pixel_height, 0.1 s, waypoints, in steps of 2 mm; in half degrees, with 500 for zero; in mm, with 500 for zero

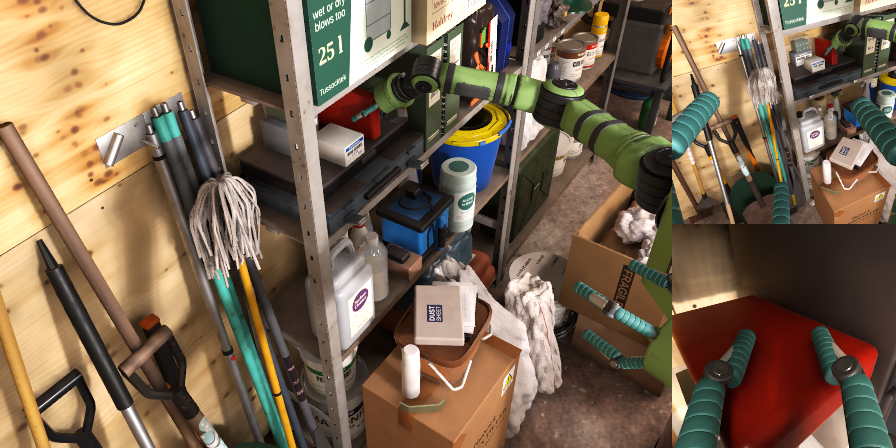R 9 776 1358, -61 63 48, 74 67 5, 50. L 268 562 518, -54 7 84, 79 -30 53, 102. Camera 1944, -5 64 77, 100 8 0

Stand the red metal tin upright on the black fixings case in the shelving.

R363111584500500501522 L597294691
